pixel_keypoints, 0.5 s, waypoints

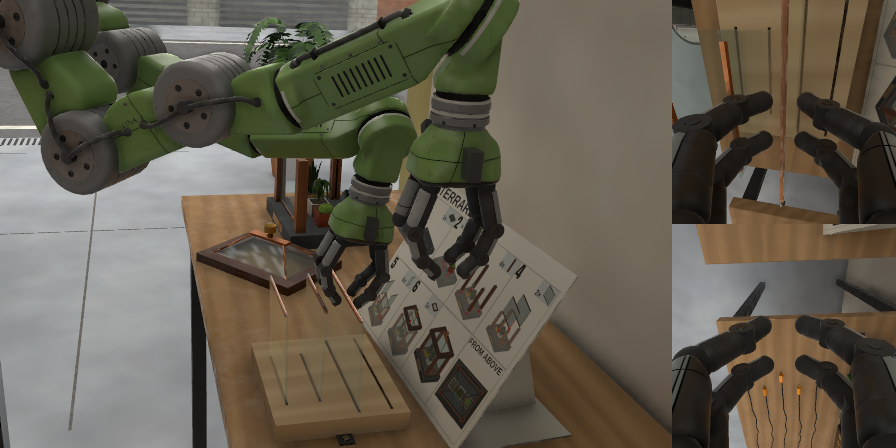R 116 38 819, -6 93 35, 97 -3 24, 17, tips 19 -17 147, 18 17 147, -18 17 147, -18 -17 146. L 14 102 1134, -22 92 31, 94 12 30, 18, tips 18 17 147, 18 -17 147, -18 -17 147, -18 17 147. Base. Camera 672, 6 -93 -36

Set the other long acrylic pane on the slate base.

R618391500587552499623550500t500500500i500500500m500500500r500500500 L526491501518603500497599501t500499500i500500500m500500500r500500500 B500500500
